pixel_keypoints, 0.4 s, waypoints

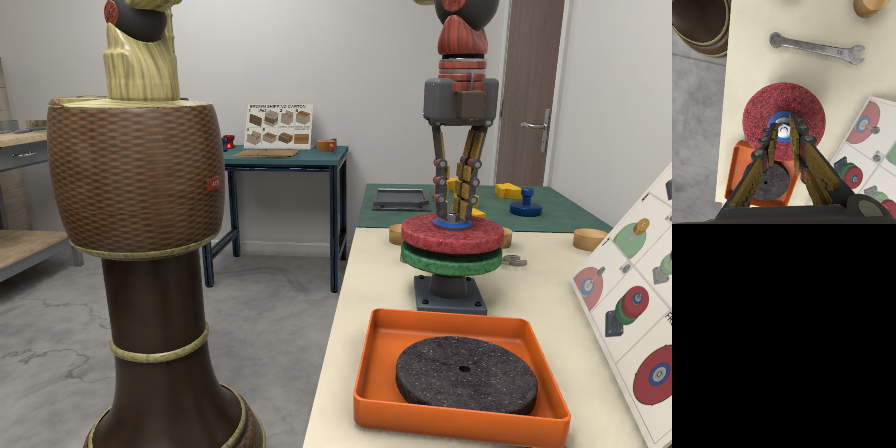R 173 -30 716, 0 96 29, 99 -4 14, 18. Camera 324, 0 -96 -28

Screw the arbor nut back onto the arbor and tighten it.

R621347500610468512623471487
